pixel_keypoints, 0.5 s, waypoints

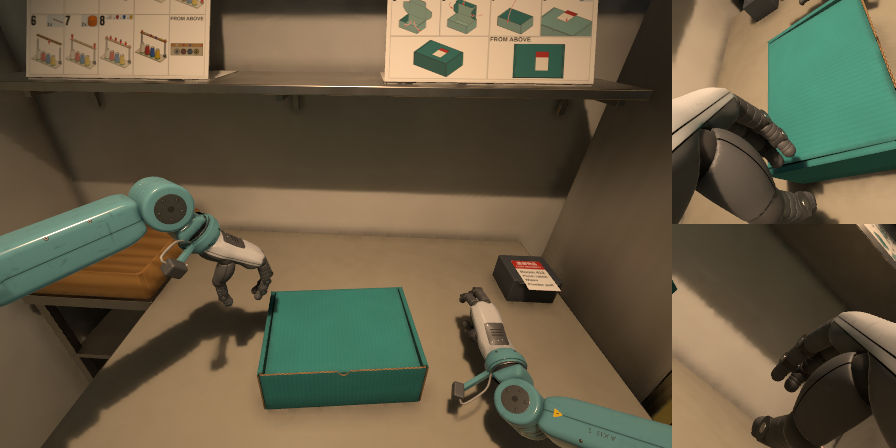R 284 192 688, 4 6 100, 2 -100 6, 36, tips 15 21 124, 21 72 126, 4 72 125. L -168 130 573, -13 86 50, -85 16 -49, 36, tips 15 -21 124, 21 -73 125, 4 -73 126. Base. Head 0 32. Camera 615, 0 -85 -52

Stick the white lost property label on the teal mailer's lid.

R654651502630647502630613501t500500500i500500500m500500500 L408523500391611498425598503t500500500i500500500m500500500 B526375480 E499500
